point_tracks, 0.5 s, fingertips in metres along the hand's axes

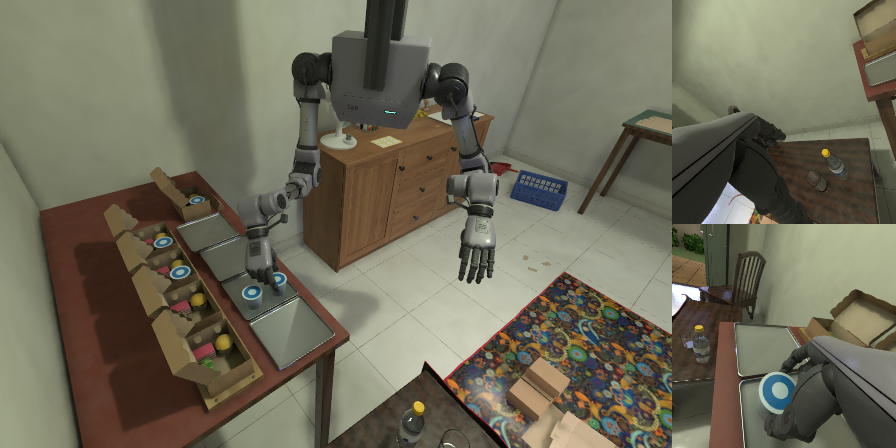R -177 168 997, 24 80 54, 0 56 -83, 32, tips 14 13 124, 23 76 125, 5 44 68, -11 40 60, -27 38 55. L 348 113 931, -9 89 44, 24 -41 88, 96, tips 15 12 123, 26 -105 124, 5 -106 125, -16 -106 122, -40 -102 103. Base. Camera 1583, 5 -80 -59
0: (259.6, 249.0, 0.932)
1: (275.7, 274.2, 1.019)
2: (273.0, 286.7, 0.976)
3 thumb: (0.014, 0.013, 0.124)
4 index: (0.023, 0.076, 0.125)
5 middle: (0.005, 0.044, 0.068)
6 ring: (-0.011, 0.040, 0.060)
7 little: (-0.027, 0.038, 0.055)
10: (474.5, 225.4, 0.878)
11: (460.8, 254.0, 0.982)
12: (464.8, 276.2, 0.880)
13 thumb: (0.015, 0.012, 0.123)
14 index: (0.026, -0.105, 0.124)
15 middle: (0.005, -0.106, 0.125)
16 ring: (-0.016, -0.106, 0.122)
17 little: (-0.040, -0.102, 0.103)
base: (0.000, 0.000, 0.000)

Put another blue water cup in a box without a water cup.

0: (250.4, 233.0, 0.887)
1: (267.6, 262.5, 0.968)
2: (265.4, 271.4, 0.937)
3 thumb: (0.016, 0.018, 0.124)
4 index: (0.023, 0.071, 0.125)
5 middle: (0.005, 0.044, 0.067)
6 ring: (-0.011, 0.041, 0.060)
7 little: (-0.027, 0.039, 0.054)
